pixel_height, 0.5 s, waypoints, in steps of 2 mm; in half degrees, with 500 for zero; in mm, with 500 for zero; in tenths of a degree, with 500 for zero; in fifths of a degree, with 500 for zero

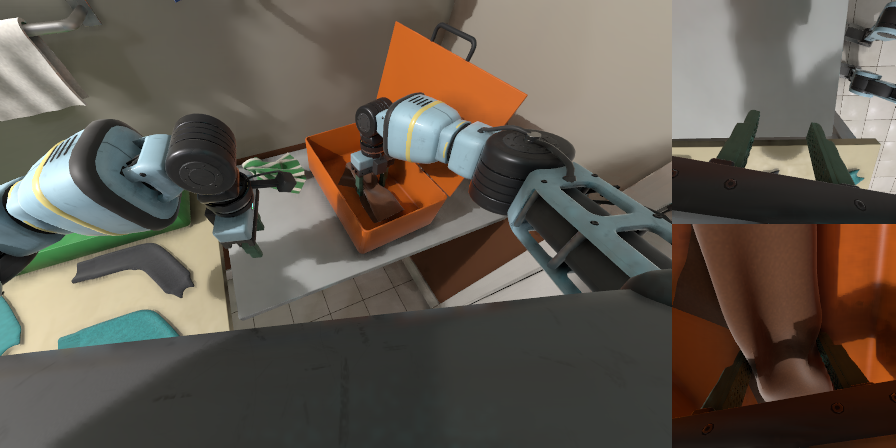R 106 507 460, 8 99 -12, 90 -1 44, 66. L -156 388 215, 0 100 1, 12 1 -99, 50. Base. Head -6 57. Camera 1308, 0 84 54, 100 0 0

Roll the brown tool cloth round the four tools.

R370186400500500500491 L256238460 B500500500
